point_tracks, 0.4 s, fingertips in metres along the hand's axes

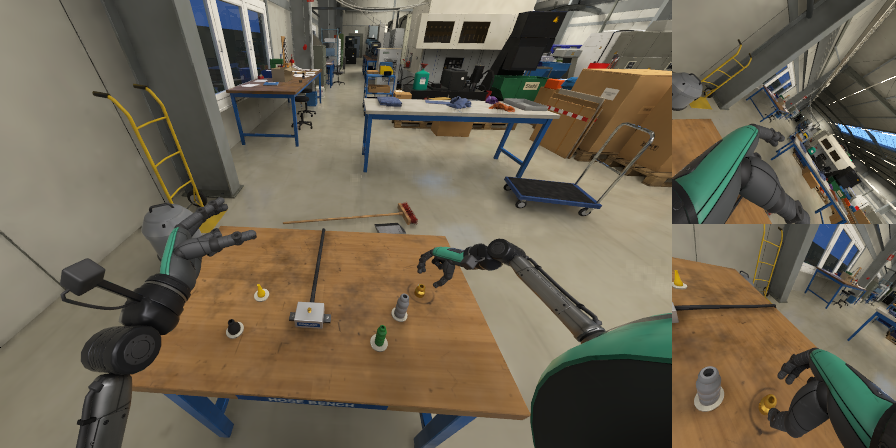R 284 159 705, -26 79 56, -45 -61 65, 43, tips 15 18 124, 24 76 126, 6 76 125, -10 40 66, -21 39 60. L -185 -8 417, 72 -49 49, 69 47 -55, 96, tips 15 12 123, 23 -106 124, 6 -106 125, -10 -40 66, -21 -39 60. Camera 1416, 1 -79 -61
0: (449.4, 246.3, 0.639)
1: (436.1, 283.4, 0.685)
2: (421.2, 267.8, 0.726)
3 thumb: (0.015, 0.018, 0.124)
4 index: (0.024, 0.076, 0.126)
5 middle: (0.006, 0.076, 0.125)
6 ring: (-0.010, 0.040, 0.066)
7 little: (-0.021, 0.039, 0.060)
10: (159.0, 255.9, 0.358)
11: (247.7, 234.4, 0.385)
12: (218.5, 204.6, 0.449)
13 thumb: (0.015, 0.012, 0.123)
14 index: (0.023, -0.106, 0.124)
15 middle: (0.006, -0.106, 0.125)
16 ring: (-0.010, -0.040, 0.066)
17 little: (-0.021, -0.039, 0.060)

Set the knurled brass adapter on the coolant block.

0: (436.6, 249.7, 0.651)
1: (432.9, 284.8, 0.703)
2: (416.3, 271.1, 0.743)
3 thumb: (0.015, 0.019, 0.124)
10: (159.0, 255.8, 0.358)
11: (247.7, 234.3, 0.385)
12: (218.5, 204.5, 0.449)
15 middle: (0.005, -0.106, 0.125)
17 little: (-0.021, -0.039, 0.059)
